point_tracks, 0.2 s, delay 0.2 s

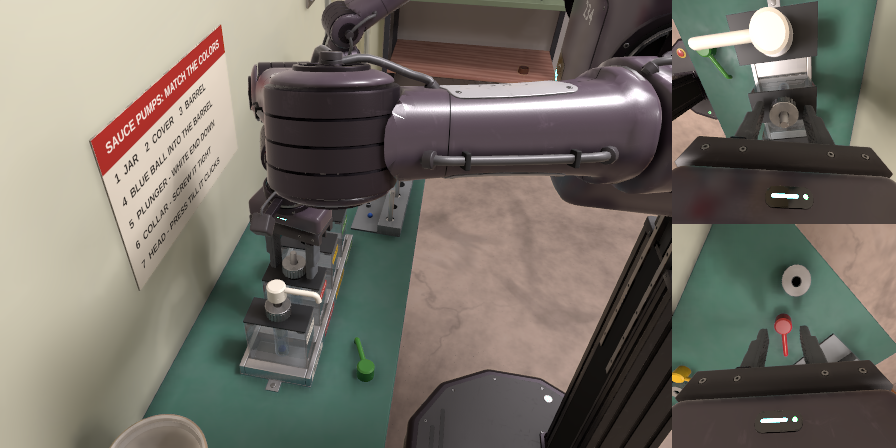R 10 -175 1228, 0 78 63, 83 -34 43, 41. L -65 61 821, 0 78 63, -91 -26 31, 51. Base. Camera 1434, 0 -77 -63
0: (339.8, 98.7, 1.153)
1: (328.2, 150.7, 1.215)
2: (350.1, 143.2, 1.241)
10: (288.9, 200.2, 0.745)
11: (272.5, 256.3, 0.832)
12: (313.6, 269.4, 0.810)
base: (0.000, 0.000, 0.000)

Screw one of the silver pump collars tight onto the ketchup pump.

0: (339.8, 98.3, 1.153)
1: (328.2, 150.3, 1.215)
2: (350.1, 142.8, 1.241)
10: (288.5, 198.6, 0.745)
11: (270.8, 268.5, 0.808)
12: (313.8, 254.8, 0.832)
